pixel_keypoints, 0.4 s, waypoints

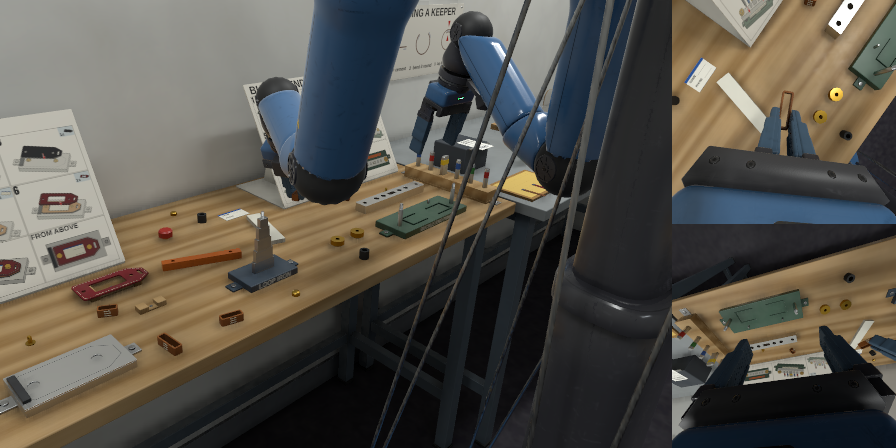R 198 -166 1164, -20 79 57, -75 25 -62, 94. L -79 -68 1165, 10 67 74, 94 18 -29, 15. Base. Camera 1380, 4 -91 -42

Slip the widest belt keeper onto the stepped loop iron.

R615294500614369500578383500 L418361407442442406431437411
